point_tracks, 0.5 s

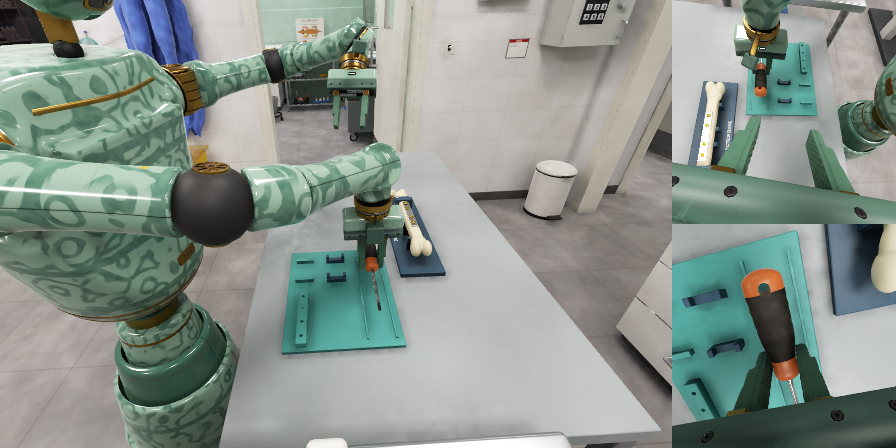R 73 77 683, 4 83 56, 100 -5 1, 26. L 31 -231 756, -8 99 -14, -99 -6 15, 50. Base. Camera 1345, -3 -84 -54
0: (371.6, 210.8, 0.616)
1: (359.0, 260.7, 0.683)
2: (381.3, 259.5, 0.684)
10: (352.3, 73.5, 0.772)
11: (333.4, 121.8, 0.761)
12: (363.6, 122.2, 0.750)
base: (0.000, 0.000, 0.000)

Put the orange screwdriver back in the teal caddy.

0: (371.8, 218.0, 0.625)
1: (361.8, 267.3, 0.689)
2: (379.2, 266.3, 0.690)
10: (352.1, 73.4, 0.772)
11: (333.3, 121.8, 0.761)
12: (363.5, 122.2, 0.750)
